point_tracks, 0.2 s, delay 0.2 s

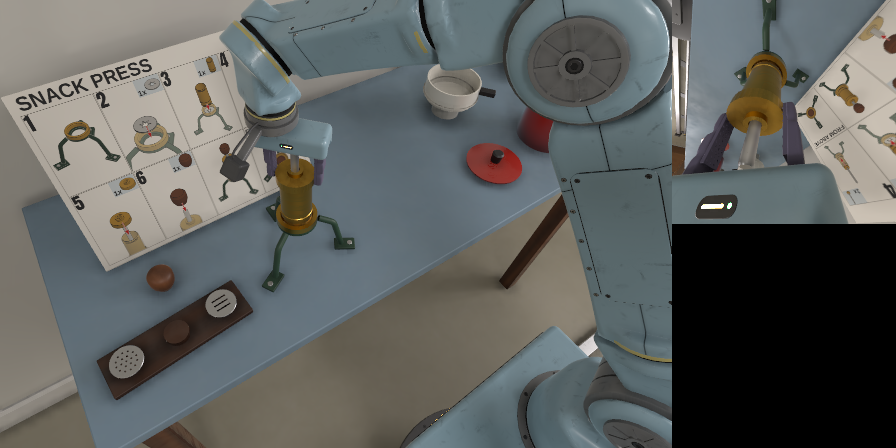R -88 -83 648, -5 59 81, -98 -20 8, 59. Camera 678, 5 -58 -81
0: (269.4, 100.5, 0.550)
1: (300.9, 171.8, 0.644)
2: (249.2, 161.6, 0.651)

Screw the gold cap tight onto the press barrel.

0: (285.1, 89.8, 0.563)
1: (296.3, 172.7, 0.642)
2: (280.4, 140.6, 0.678)
